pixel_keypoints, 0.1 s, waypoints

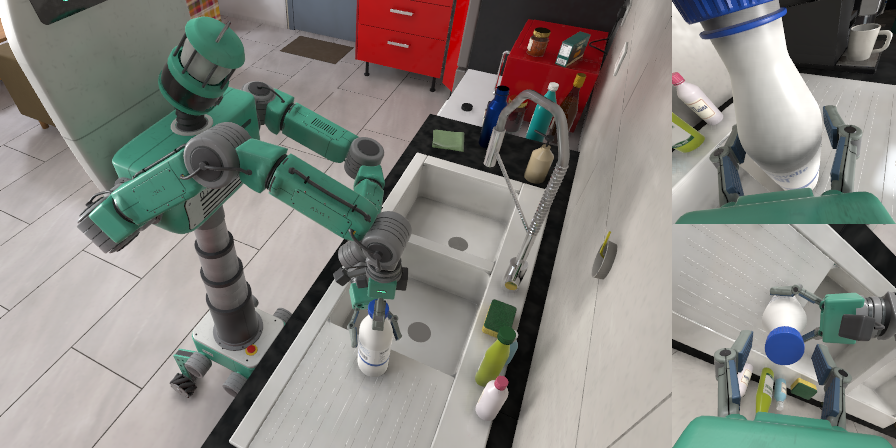R 91 178 956, 1 70 71, 14 -70 70, 72. L 91 263 1029, 18 89 -43, -98 13 -13, 87. Base. Camera 1109, 0 -70 -71

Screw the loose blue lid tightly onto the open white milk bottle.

R546570499541651500544597500 L528596500510679499568664502 B500500500
